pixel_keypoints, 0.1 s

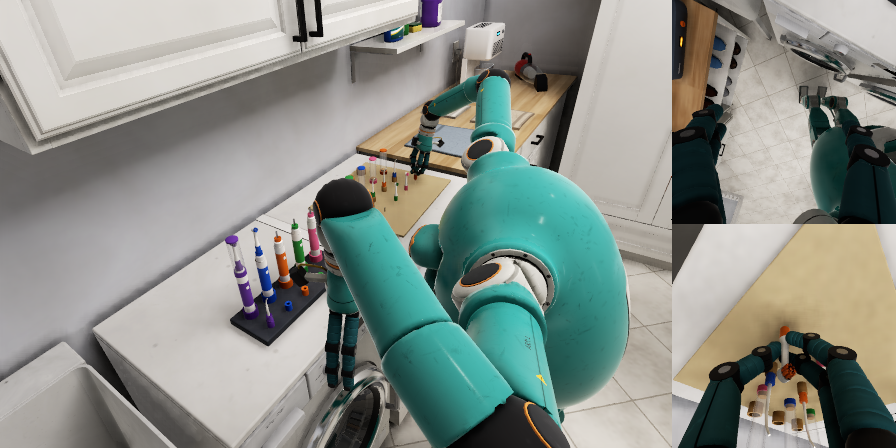R 304 -205 1569, -17 84 51, 29 54 -79, 0, tips 0 -9 144, 12 10 147, -12 1 144. L 26 175 628, 7 83 55, 27 -54 79, 126, tips 0 75 145, 12 -74 147, -12 -74 147. Base. Camera 772, -7 -83 -55

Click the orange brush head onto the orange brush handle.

R586371496576413496579417496t500503499i500493498m500501501 L511580500 B500500500
